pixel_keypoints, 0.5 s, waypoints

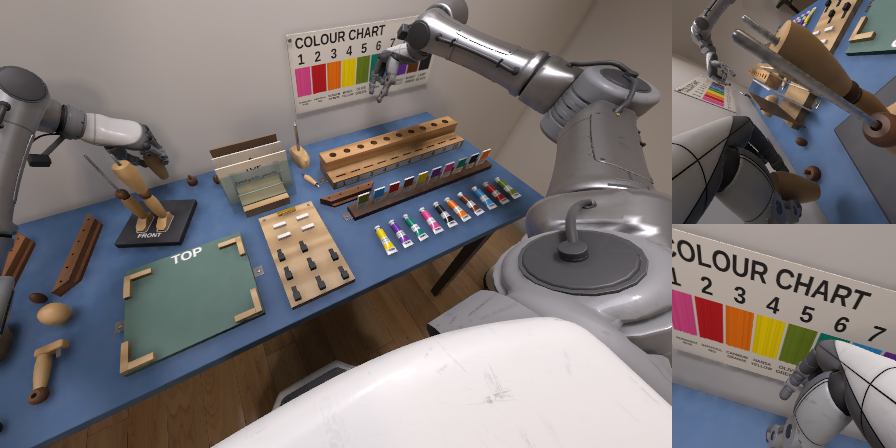R 118 -387 731, -33 65 68, -33 -76 57, 19, tips 14 26 134, 16 76 136, 6 47 80, -11 44 71. L -463 -157 630, -8 26 96, -97 20 -14, 17, tips 15 -27 134, 16 -72 135, 7 -47 72, -11 -44 64. Base. Head -27 52. Camera 507, 0 -61 -79

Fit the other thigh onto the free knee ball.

R559234499541307502537300496t500500500i500500500m500500500r500500500 L244320307280385335291380341t501487497i502512496m500499496r500498497 B500500500
